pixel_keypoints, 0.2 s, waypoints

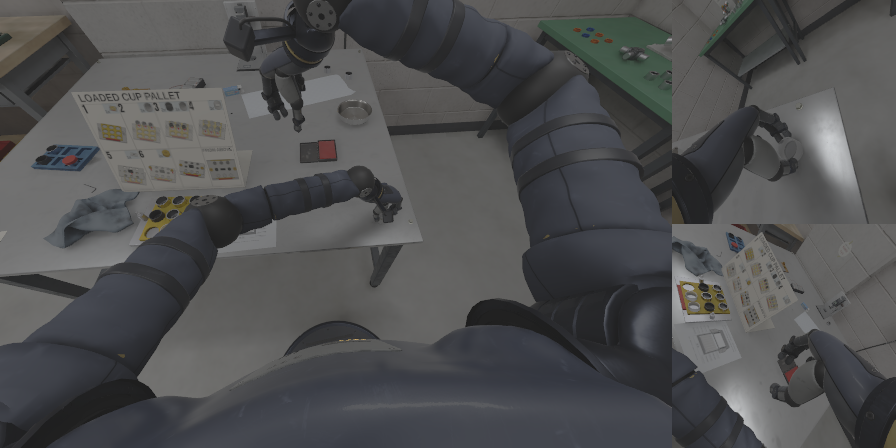R -92 -204 433, 0 51 86, -68 -63 37, 39, tips 15 19 124, 24 74 125, 6 73 125, -10 40 66, -21 40 59. L 152 -28 704, 0 51 86, -88 40 -24, 32, tips 15 -21 125, 24 -68 125, 6 -68 125, -9 -40 58, -21 -40 53. Base. Camera 1357, 0 -51 -86

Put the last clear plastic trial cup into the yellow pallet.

R437230500462353497442330502t500500500i500500500m500500500r500500500l499500499 L556440466543482473553475468t501492499i499504499m500504498r499499499l500500500 B500500500
